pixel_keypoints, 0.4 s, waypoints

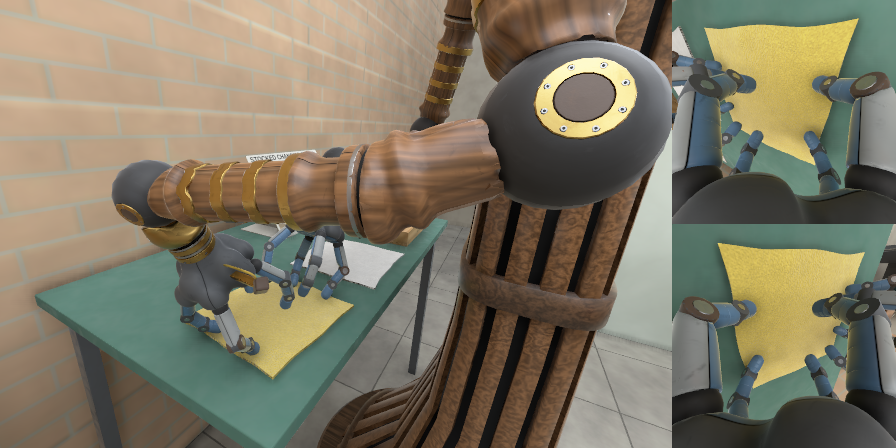R -81 130 679, -30 94 -14, -91 -33 -24, 108, tips 0 -64 179, 65 0 179, 0 64 179, -65 1 179. L -157 164 567, 24 71 66, 24 62 -75, 110, tips 0 65 179, 64 0 179, 0 -65 179, -64 -2 179. Base. Camera 378, 4 -95 -31

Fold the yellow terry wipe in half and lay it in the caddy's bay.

R480513505484597509444582521t500519500i480500500m500481500r518498500 L381579499410676516410610475t500481500i480500500m500520500r518502500 B500500500
